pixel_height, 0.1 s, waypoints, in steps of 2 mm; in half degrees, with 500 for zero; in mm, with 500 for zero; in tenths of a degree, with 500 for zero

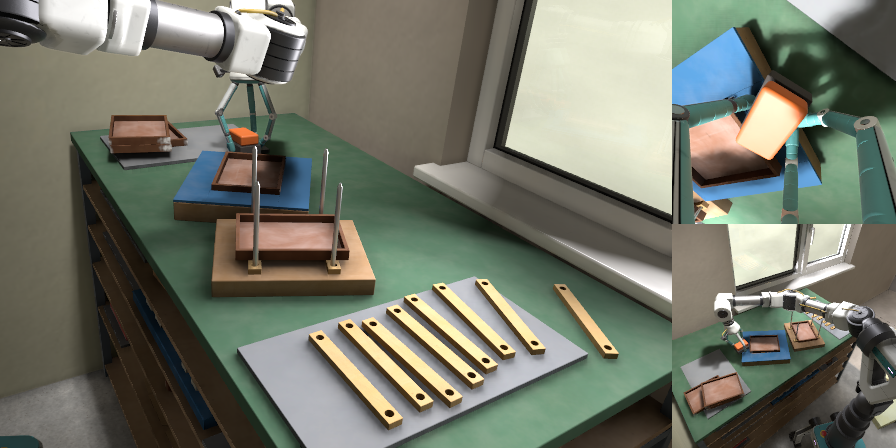R -161 434 1247, 6 97 -21, 83 7 56, 36, tips 0 -42 199, 6 14 194, -4 14 193. Base. Camera 1290, 4 44 90, 100 -8 0

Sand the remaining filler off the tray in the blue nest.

R243144430500499500485t499537491i499482496m502473494 B500500500
